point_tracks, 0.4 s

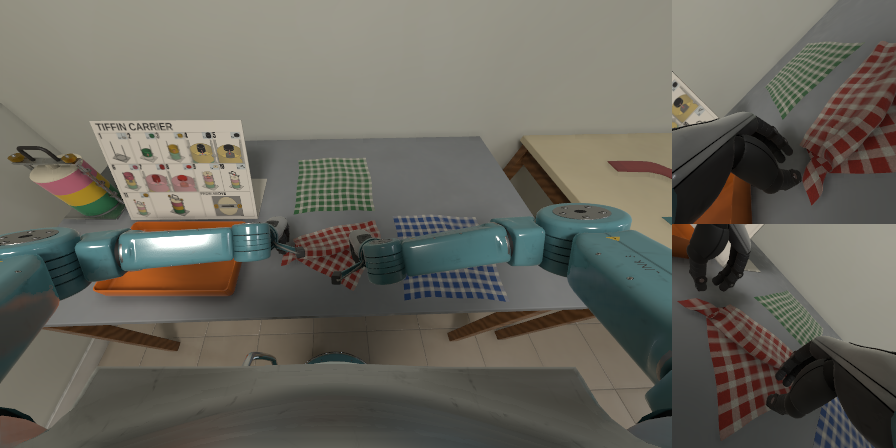R 57 93 608, 1 58 82, -13 -81 57, 23, tips 15 28 125, 21 65 126, 4 66 126. L -149 59 640, 0 58 82, 6 82 -58, 23, tips 15 -28 125, 22 -66 125, 4 -65 126. Base. Head 0 55. Camera 611, 0 -57 -82
0: (359.6, 233.5, 0.510)
1: (357.4, 264.6, 0.596)
2: (354.5, 250.3, 0.620)
3: (0.015, 0.028, 0.125)
4: (0.021, 0.065, 0.126)
5: (0.004, 0.066, 0.126)
10: (273.6, 218.8, 0.542)
11: (282.5, 250.3, 0.628)
12: (283.6, 237.3, 0.653)
13: (0.015, -0.028, 0.125)
14: (0.022, -0.066, 0.125)
15: (0.004, -0.065, 0.126)
base: (0.000, 0.000, 0.000)
head: (0.001, 0.961)

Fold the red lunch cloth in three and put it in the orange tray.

0: (354.6, 247.4, 0.498)
1: (351.5, 277.1, 0.584)
2: (351.6, 261.9, 0.608)
3: (0.015, 0.027, 0.125)
4: (0.021, 0.066, 0.126)
10: (271.9, 222.1, 0.543)
11: (280.1, 252.8, 0.629)
12: (283.0, 239.7, 0.653)
13: (0.015, -0.027, 0.125)
head: (0.001, 0.960)
